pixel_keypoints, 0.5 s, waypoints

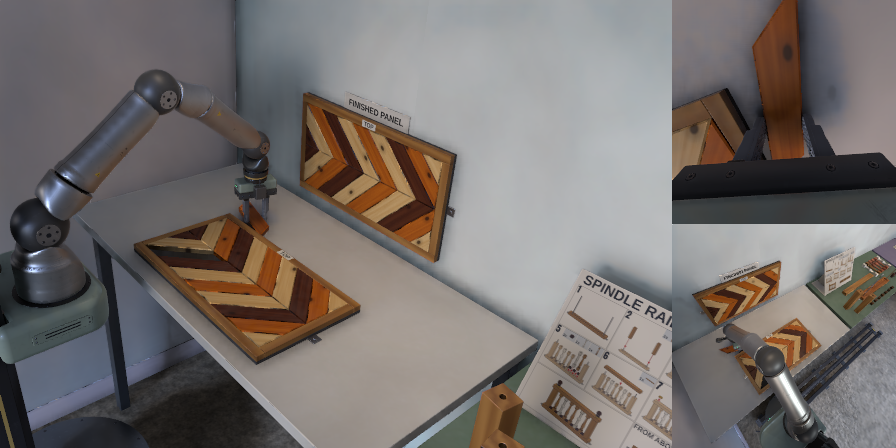R -233 -21 1803, -6 87 48, 89 -16 42, 43. Base. Camera 888, 6 -87 -49

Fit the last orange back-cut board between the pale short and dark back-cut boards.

R414417481406478482423473482 B500500500
